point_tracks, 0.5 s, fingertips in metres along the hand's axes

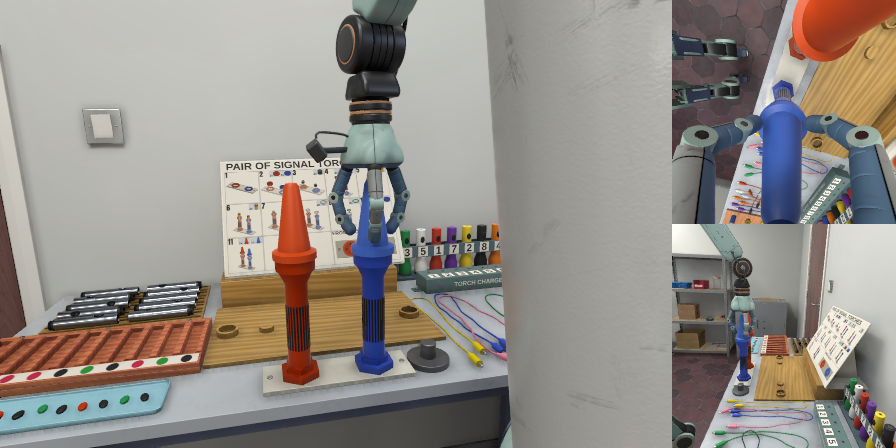R 53 5 595, 3 98 19, -3 -19 98, 52, tips 0 -35 146, 29 17 146, -29 17 146. Base. Camera 351, -3 -98 -19
0: (369.8, 144.1, 0.572)
1: (373.5, 231.9, 0.559)
2: (368.0, 222.0, 0.630)
3 thumb: (0.000, -0.035, 0.146)
4 index: (0.029, 0.017, 0.146)
5 middle: (-0.029, 0.017, 0.146)
base: (0.000, 0.000, 0.000)

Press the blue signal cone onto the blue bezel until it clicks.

0: (369.5, 110.5, 0.562)
1: (373.3, 199.2, 0.549)
2: (367.7, 192.8, 0.621)
4 index: (0.030, 0.017, 0.146)
5 middle: (-0.030, 0.017, 0.146)
